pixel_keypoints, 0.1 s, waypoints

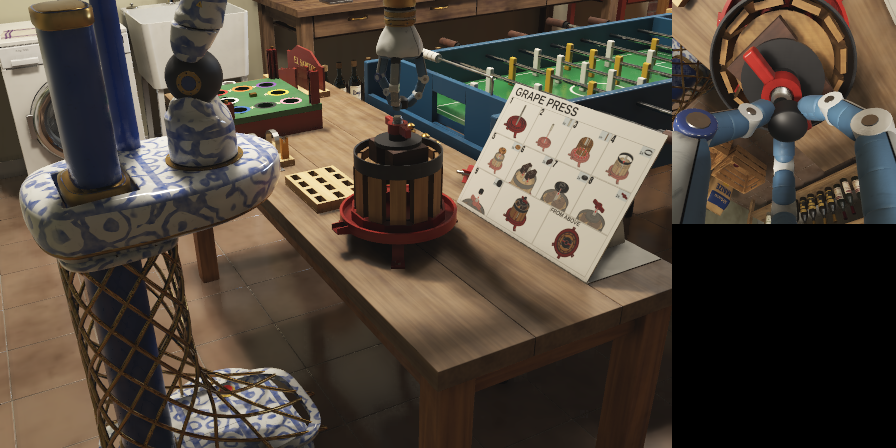R 125 -243 1391, 3 89 45, 70 30 -64, 22, tips 0 -16 145, 18 10 146, -17 10 145. Base. Camera 707, -4 -89 -45

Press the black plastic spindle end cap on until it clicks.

R562224499553312501571318498t500530480i460477465m538479467 B500500500
